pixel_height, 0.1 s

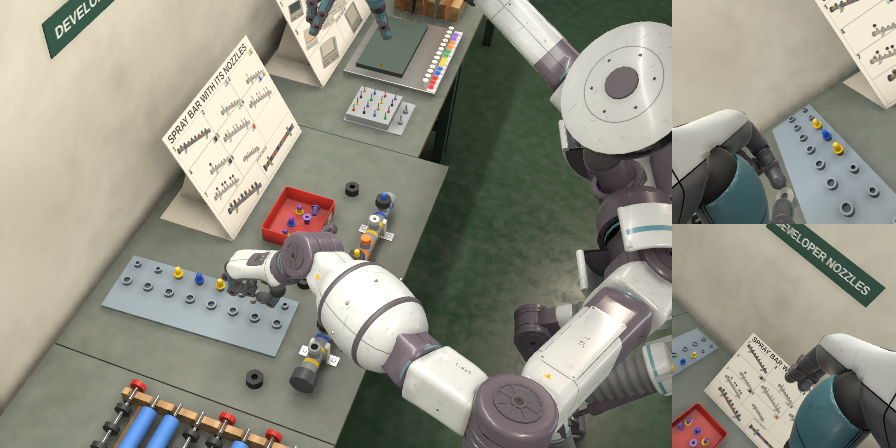R 63 897 1357, 0 100 0, -99 0 10, 119, tips 21 -14 152, 30 130 154, 6 130 155. L -118 1250 951, -8 100 3, 93 8 -35, 4, tips 24 -40 134, 27 -74 136, 8 -56 79. Base. Camera 1398, 3 73 68, 100 -4 0

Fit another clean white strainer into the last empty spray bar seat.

R349028501500500500500t500500500i500500500 L274311147500500499496t500494498i501507497m500501501 B500500500
